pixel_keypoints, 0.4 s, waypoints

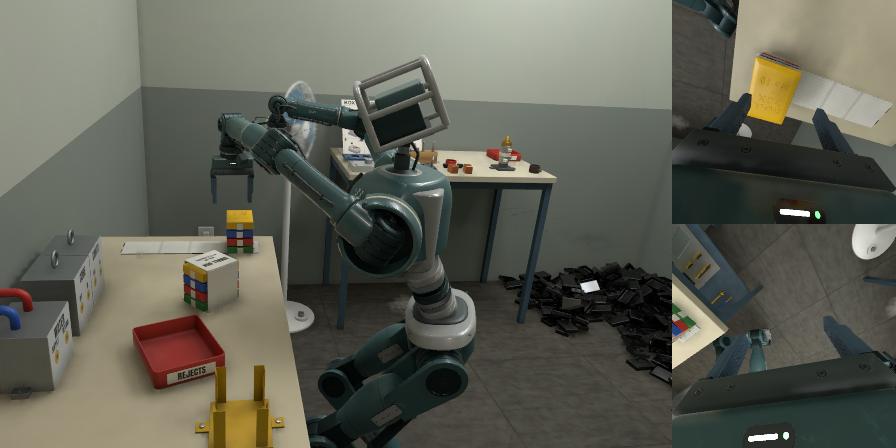R -202 -192 1867, -7 94 34, 18 -32 93, 104. L -293 -72 1569, -6 94 34, -96 4 -27, 86. Base. Camera 641, 6 -94 -34

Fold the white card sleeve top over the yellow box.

R441361500 L396398500377461501415460500 B517444603
